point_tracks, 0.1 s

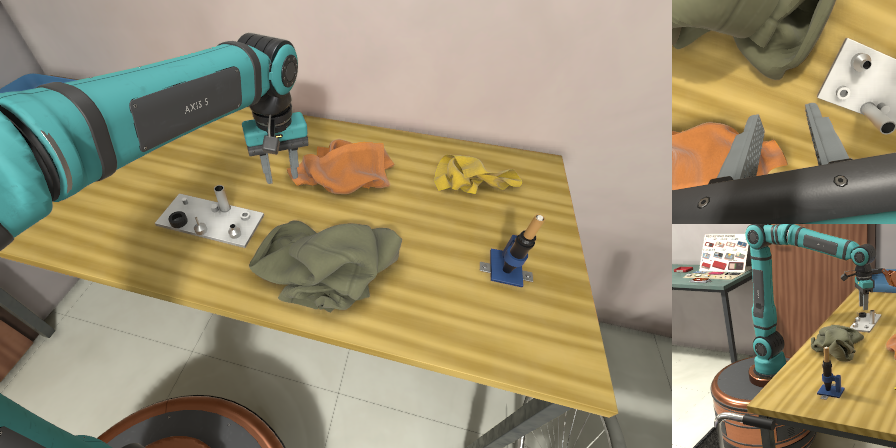R -111 -102 746, 0 66 75, -96 22 -20, 41. Base. Camera 653, 1 -66 -75
0: (273.0, 121.6, 0.656)
1: (295.2, 169.9, 0.752)
2: (265.5, 175.8, 0.740)
base: (0.000, 0.000, 0.000)

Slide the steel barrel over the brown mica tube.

0: (242.4, 122.2, 0.676)
1: (267.5, 169.1, 0.772)
2: (238.2, 174.8, 0.760)
